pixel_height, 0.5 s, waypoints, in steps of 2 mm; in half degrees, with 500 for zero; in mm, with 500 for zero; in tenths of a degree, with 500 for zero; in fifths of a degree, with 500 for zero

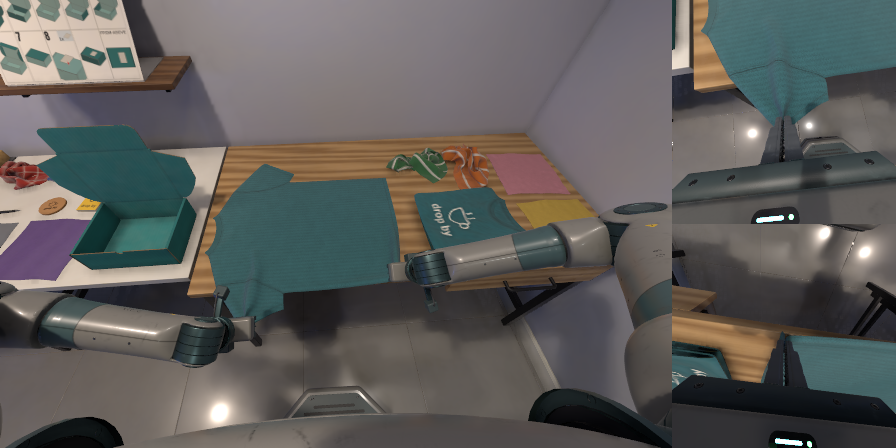R 197 740 383, -3 90 43, -100 0 -8, 3. L -254 741 235, -3 91 42, 100 0 8, 3. Base. Head -3 52. Camera 1581, 0 79 61, 100 0 0

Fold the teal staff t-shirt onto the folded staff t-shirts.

R400278421500500500499 L242328420500500500498 B500500500
